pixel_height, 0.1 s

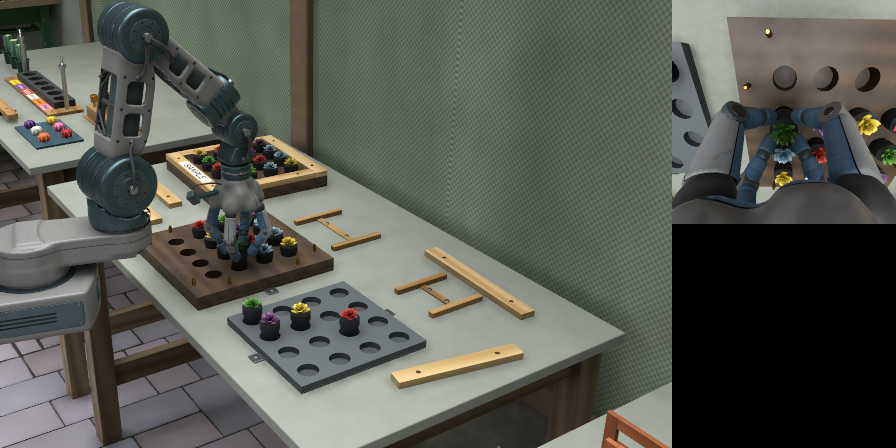R -190 823 1658, 0 100 0, 18 0 98, 33, tips 0 -26 158, 26 0 158, 0 26 157, -26 0 158. Base. Camera 894, 1 42 91, 100 -1 0

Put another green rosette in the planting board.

R238255052500500500485t500507497i489500495m500492496r511500495 B500500500
